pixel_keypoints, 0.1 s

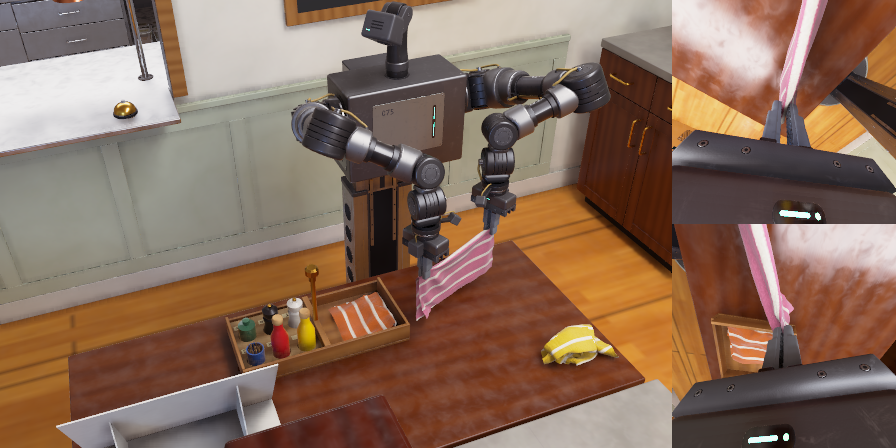R 220 122 1729, 5 82 57, 67 40 -63, 2. L 415 12 1870, 4 82 57, -67 -40 62, 9. Base. Camera 1272, -4 -82 -57

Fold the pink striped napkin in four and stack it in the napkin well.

R585512502580566503589573501 L647444509640497507646501510 B500500500
